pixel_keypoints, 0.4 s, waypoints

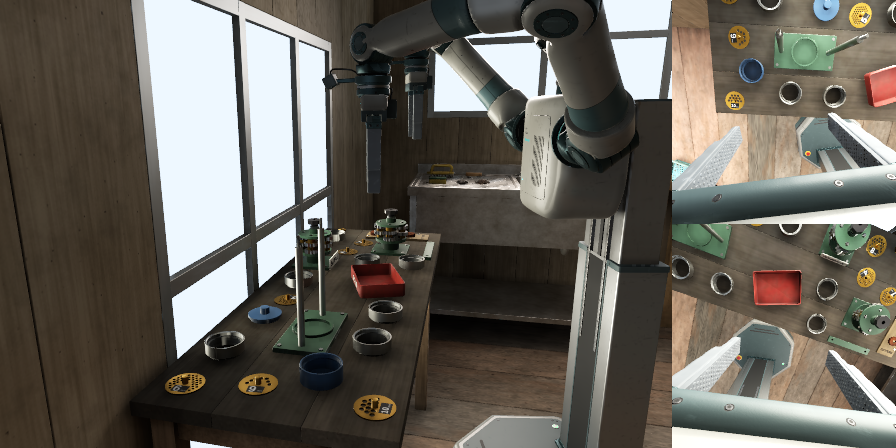R 225 -258 1416, 1 97 23, 5 -23 97, 128. L 74 -86 991, 1 97 23, 5 -23 97, 128. Base. Camera 1323, -1 -97 -23

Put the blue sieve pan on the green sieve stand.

R578299499 L536344499 B587575479
